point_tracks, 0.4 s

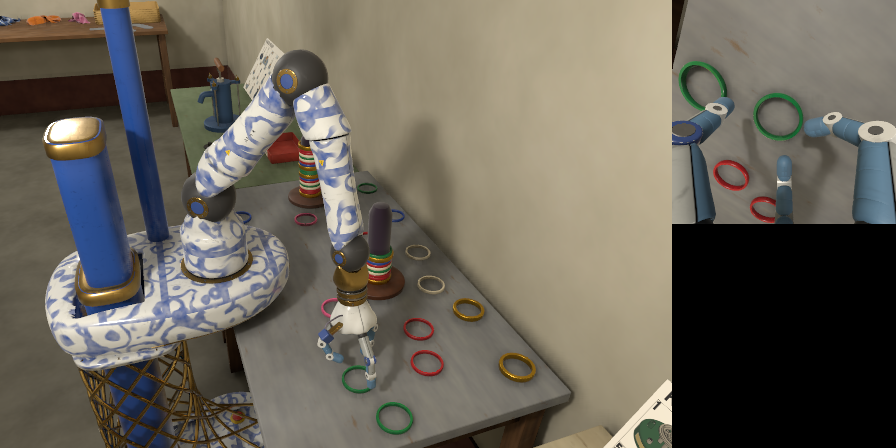R 41 284 1070, 6 93 38, -40 -32 86, 73, tips 0 -69 147, 28 16 133, -27 16 133. Base. Camera 837, 2 -85 -52
0: (352.1, 310.9, 1.025)
1: (364.9, 373.9, 1.030)
2: (345.4, 349.1, 1.109)
3: (0.000, -0.069, 0.147)
4: (0.028, 0.016, 0.133)
5: (-0.027, 0.016, 0.133)
base: (0.000, 0.000, 0.000)

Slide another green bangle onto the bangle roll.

0: (351.7, 317.2, 1.037)
1: (364.4, 379.7, 1.042)
2: (345.1, 354.4, 1.122)
3: (0.000, -0.070, 0.147)
4: (0.027, 0.016, 0.133)
5: (-0.028, 0.016, 0.133)
